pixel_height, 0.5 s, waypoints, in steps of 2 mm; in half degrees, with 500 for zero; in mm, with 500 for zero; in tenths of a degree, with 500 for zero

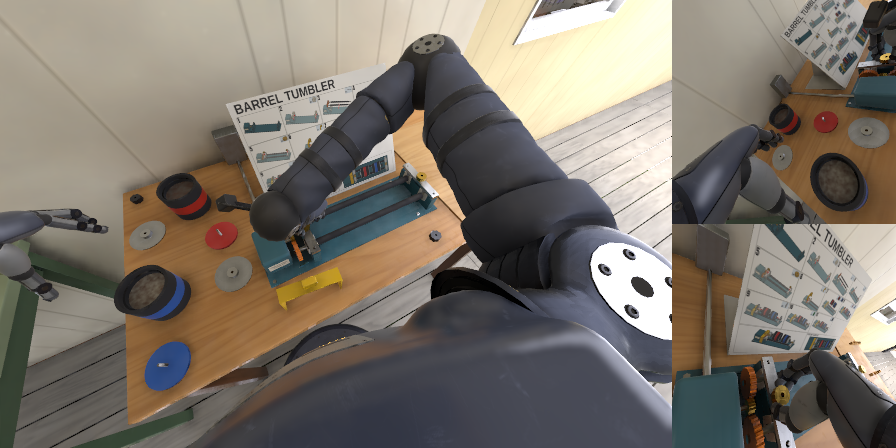R -78 466 284, -1 100 0, 24 1 97, 20, tips 14 27 124, 24 61 125, 6 63 125, -10 43 56, -22 42 51. L -434 347 146, 0 100 0, -8 0 -100, 96, tips 15 12 123, 21 -106 124, 4 -106 125, -13 -107 122, -28 -104 102. Base. Camera 1387, 0 85 52, 100 0 0

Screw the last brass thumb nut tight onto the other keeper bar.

R303223462500526499485t501512497i499496498m500493497r500499500l500500500 L073258520500500500500 B500500500
